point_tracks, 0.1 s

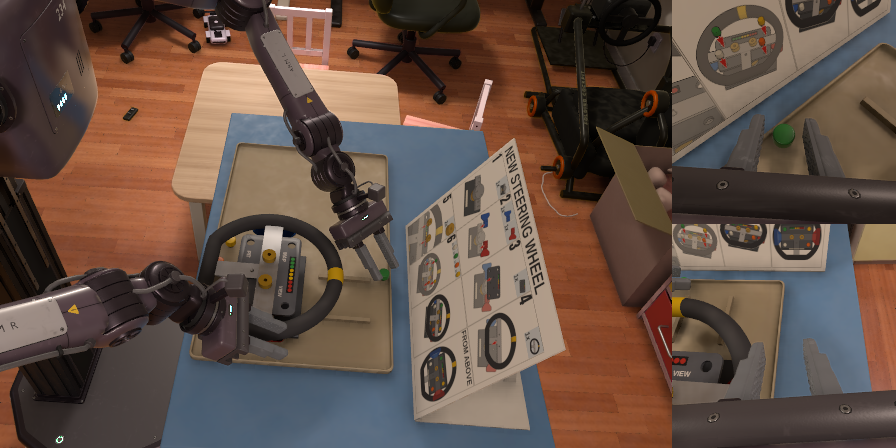R -89 175 882, 70 41 59, 10 76 -64, 34. L 92 84 1111, 47 87 13, -74 47 -49, 35. Base. Camera 919, 8 -65 -75
0: (211.1, 313.5, 0.812)
1: (275.9, 322.9, 0.900)
2: (277.1, 354.8, 0.865)
10: (353.9, 212.2, 1.096)
11: (373.2, 274.6, 1.098)
12: (393.2, 260.0, 1.125)
base: (0.000, 0.000, 0.000)

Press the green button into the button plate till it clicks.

0: (211.2, 313.5, 0.812)
1: (275.9, 322.9, 0.900)
2: (277.1, 354.8, 0.865)
10: (354.3, 214.1, 1.098)
11: (373.5, 276.4, 1.100)
12: (393.4, 261.8, 1.127)
